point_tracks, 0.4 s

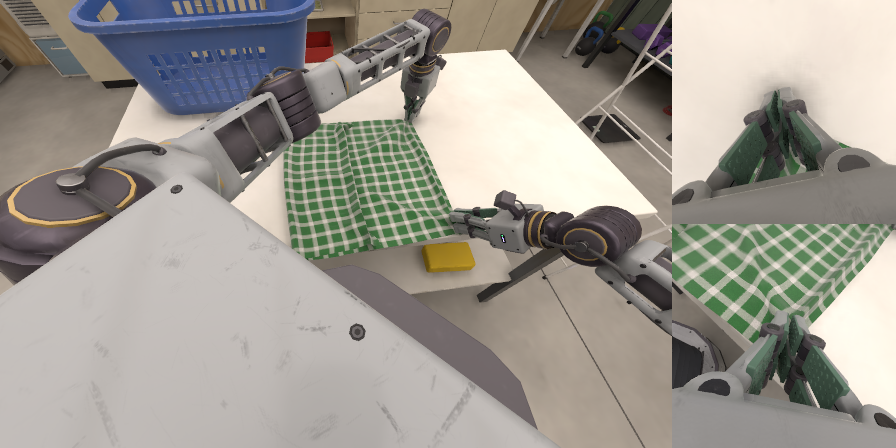R 280 -7 595, -43 -10 90, 79 -51 33, 4. L 235 -339 816, 11 41 90, 79 51 -33, 2. Camera 532, 0 -53 -85
0: (516.8, 226.1, 0.488)
1: (457.2, 222.8, 0.592)
2: (464.1, 217.3, 0.599)
10: (418.7, 76.3, 0.708)
11: (414.9, 113.4, 0.813)
12: (408.6, 110.7, 0.820)

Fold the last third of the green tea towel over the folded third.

0: (539.4, 217.3, 0.485)
1: (477.0, 217.0, 0.591)
2: (484.2, 211.0, 0.599)
10: (428.4, 73.3, 0.698)
11: (429.7, 108.7, 0.800)
12: (423.6, 106.9, 0.809)
